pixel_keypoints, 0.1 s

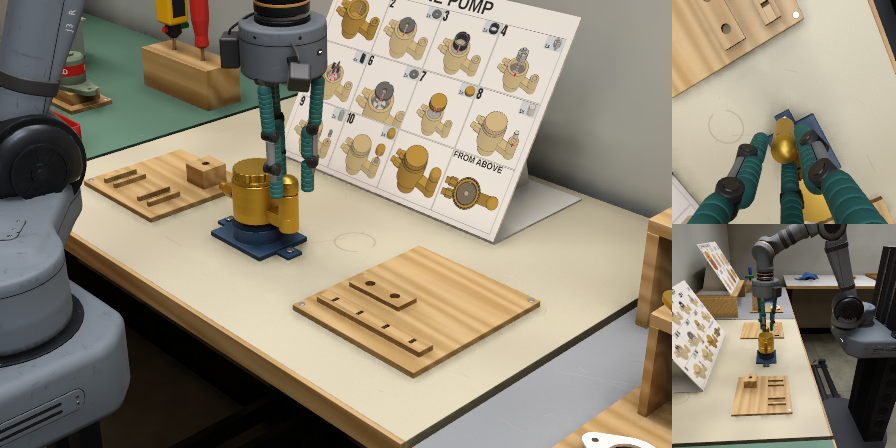R -58 -53 1302, 1 89 45, -55 38 -74, 31. Camera 633, -1 -90 -44

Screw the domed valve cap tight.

R448292500461425497442441504
